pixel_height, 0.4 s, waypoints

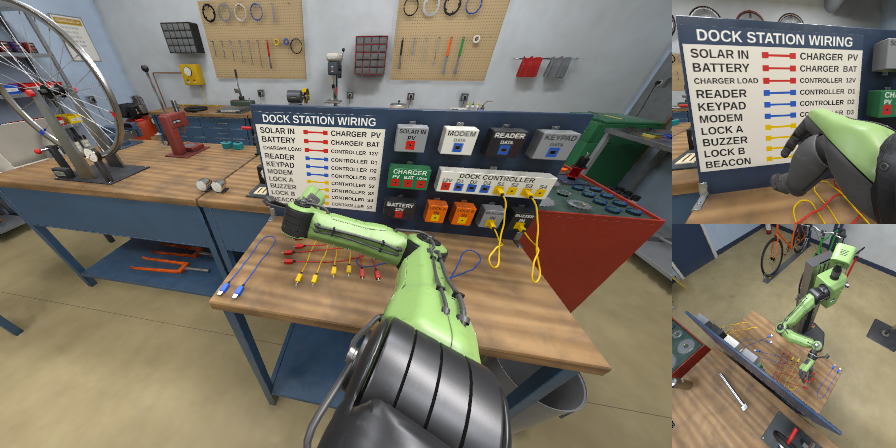R -105 365 619, -34 68 64, 55 -41 73, 16, tips 15 25 124, 15 68 125, 7 43 74, -10 40 66. Base. Head -60 36. Camera 524, 0 58 81, 100 0 0

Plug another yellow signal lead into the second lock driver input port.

R288218102502448501499t500500500i500500500m500500500r500500500
